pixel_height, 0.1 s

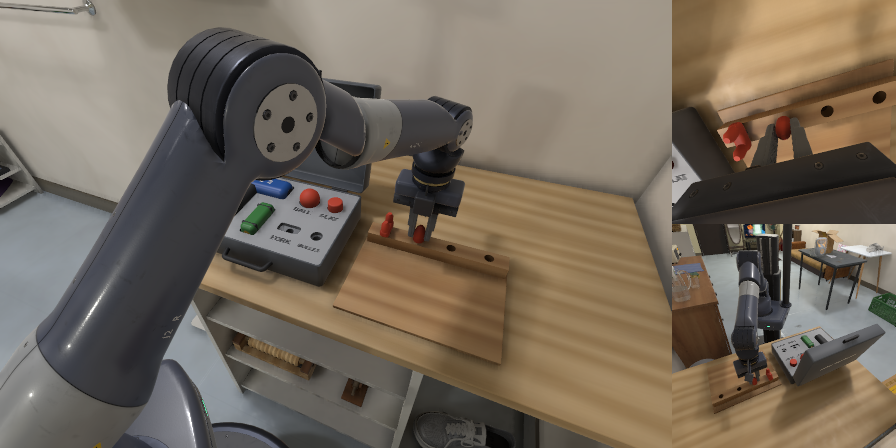R 153 460 476, -1 100 0, 92 1 -39, 21. Camera 517, -2 67 74, 100 3 0

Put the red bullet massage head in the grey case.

R420224074500500500480
